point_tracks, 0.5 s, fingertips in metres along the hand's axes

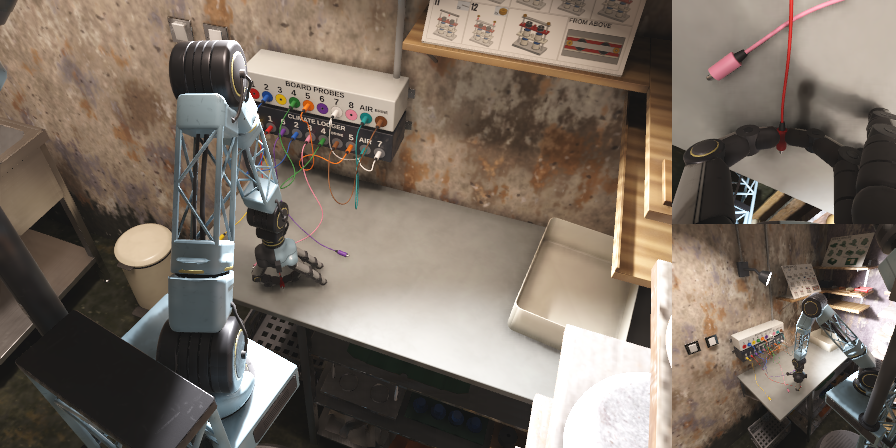R -154 165 1566, 6 69 72, 98 -19 9, 5, tips 0 -17 156, 30 113 167, 0 11 159, -30 113 166. Base. Camera 1239, -2 -70 -72
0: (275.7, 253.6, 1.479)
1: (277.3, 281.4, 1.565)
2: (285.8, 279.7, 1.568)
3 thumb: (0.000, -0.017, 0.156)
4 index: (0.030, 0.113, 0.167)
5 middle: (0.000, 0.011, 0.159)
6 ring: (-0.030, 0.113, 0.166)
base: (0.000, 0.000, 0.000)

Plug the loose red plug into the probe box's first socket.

0: (270.3, 236.5, 1.443)
1: (272.3, 266.9, 1.526)
2: (279.1, 265.0, 1.530)
3 thumb: (0.000, -0.001, 0.147)
4 index: (0.030, 0.101, 0.174)
5 middle: (0.000, -0.016, 0.141)
6 ring: (-0.030, 0.097, 0.175)
